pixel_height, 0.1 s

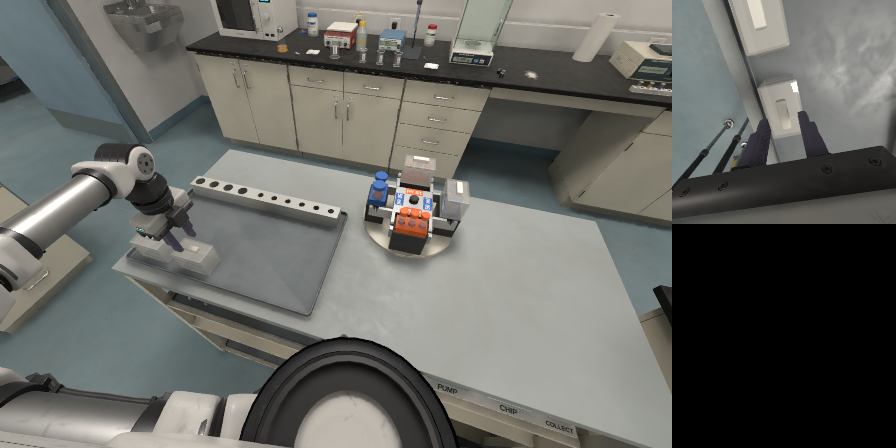R -364 498 368, -1 100 0, 30 0 95, 36. Base. Head 6 50. Camera 609, 0 77 64, 100 0 0

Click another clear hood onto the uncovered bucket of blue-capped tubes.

R185241102 B500500500
